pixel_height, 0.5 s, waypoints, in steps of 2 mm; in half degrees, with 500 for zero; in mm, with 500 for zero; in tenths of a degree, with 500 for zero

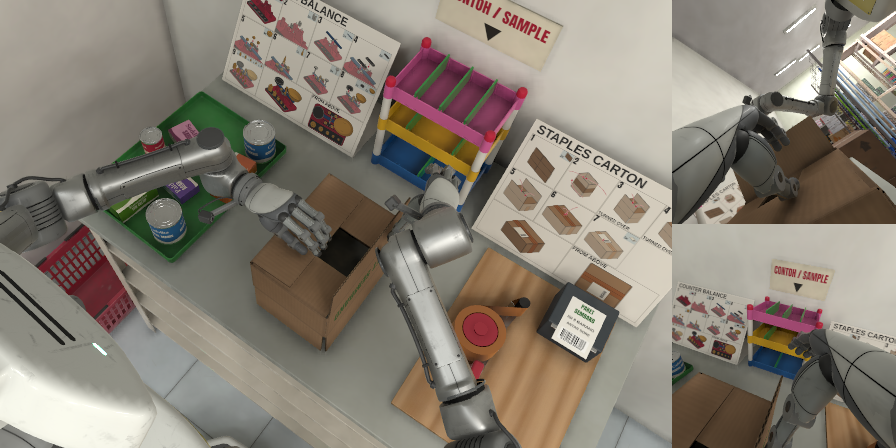R 199 932 598, -31 89 33, 57 -11 82, 104, tips 7 -27 125, 25 129 124, 6 129 125, -11 130 120. L 11 970 515, 67 56 -49, -46 83 32, 51, tips 13 -17 134, 25 -83 135, 7 -83 135, -11 -84 131. Base. Camera 2024, 6 86 51, 100 -6 0

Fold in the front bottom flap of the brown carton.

R379196533506499508500t499520507i499486506m500491504r500498502 L307248524500500500521t497520498i500500500m500500500r500500500 B500500500
